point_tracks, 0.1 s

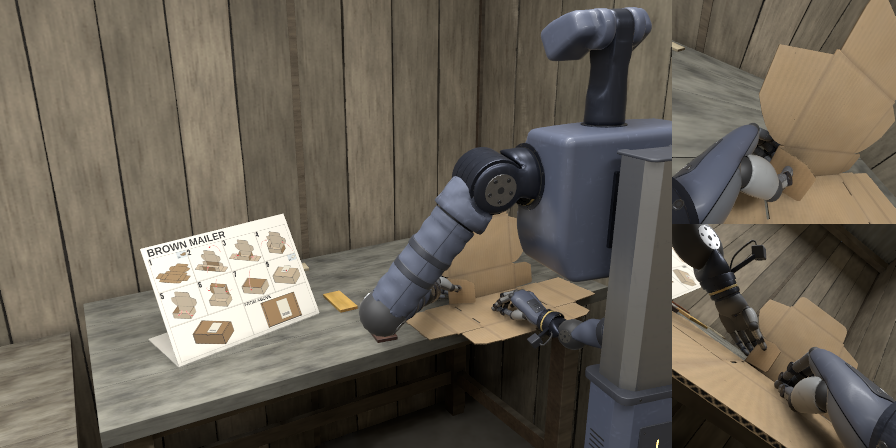R 447 238 1586, -42 33 85, -33 -92 19, 0, tips 15 54 120, 22 58 127, 4 55 127, -13 51 121, -28 49 110. L 340 178 1632, 86 24 46, 40 24 -88, 16, tips 16 -41 120, 21 -74 125, 4 -71 124, -12 -74 122, -28 -76 109. Base. Camera 1522, -4 -95 -30
0: (529.5, 300.8, 1.485)
1: (499.9, 313.6, 1.585)
2: (497.1, 306.7, 1.588)
3: (0.015, 0.054, 0.120)
4: (0.022, 0.058, 0.127)
5: (0.004, 0.055, 0.127)
6: (-0.013, 0.051, 0.121)
7: (-0.028, 0.049, 0.110)
10: (422.2, 278.1, 1.577)
11: (459.6, 288.5, 1.616)
12: (452.1, 284.1, 1.648)
13: (0.016, -0.041, 0.120)
14: (0.021, -0.074, 0.125)
15: (0.004, -0.071, 0.124)
16: (-0.012, -0.074, 0.122)
17: (-0.028, -0.076, 0.109)
base: (0.000, 0.000, 0.000)

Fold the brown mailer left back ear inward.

0: (528.8, 304.8, 1.491)
1: (499.7, 318.6, 1.589)
2: (496.7, 311.5, 1.594)
3: (0.016, 0.049, 0.122)
4: (0.020, 0.048, 0.123)
5: (0.004, 0.047, 0.124)
6: (-0.013, 0.050, 0.121)
10: (423.7, 278.5, 1.582)
11: (460.6, 288.1, 1.623)
12: (454.2, 284.4, 1.650)
13: (0.016, -0.045, 0.119)
14: (0.021, -0.071, 0.125)
15: (0.004, -0.068, 0.123)
16: (-0.012, -0.072, 0.122)
17: (-0.028, -0.074, 0.109)
